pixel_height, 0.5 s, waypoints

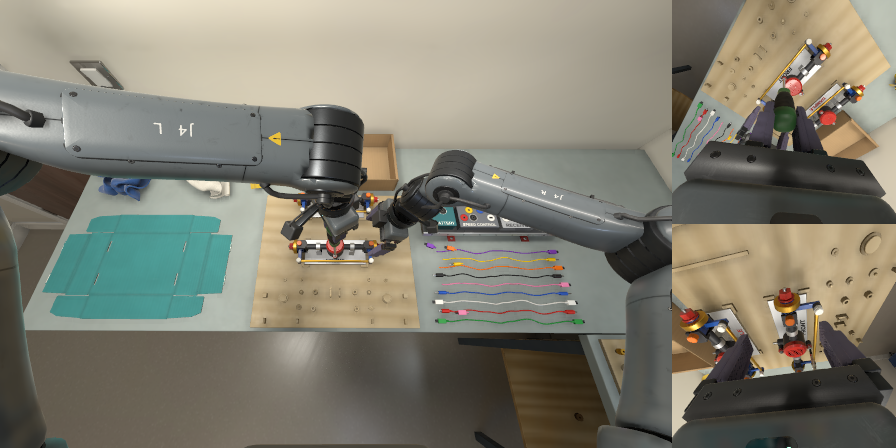R 102 629 247, -34 94 0, -1 0 -100, 94. L -3 491 206, 1 100 0, -50 1 86, 28. Base. Head 0 66. Camera 764, 0 91 41, 100 0 0

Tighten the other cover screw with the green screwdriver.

R372234135 L334230268501636500472 B500500500
